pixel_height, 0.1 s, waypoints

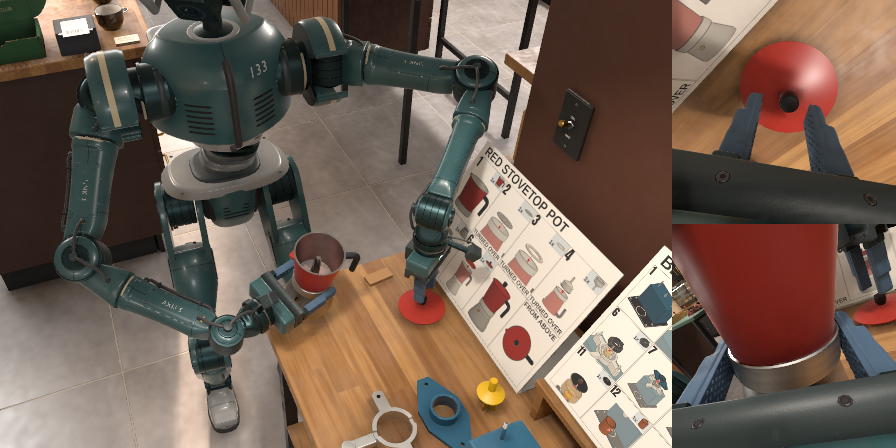R -41 920 873, 76 -5 65, 64 26 -72, 81. L 183 979 894, 1 100 0, -55 0 -84, 38. Base. Camera 1035, 0 67 75, 100 0 0

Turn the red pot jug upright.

R314282096479500482490 L424288056 B499501500
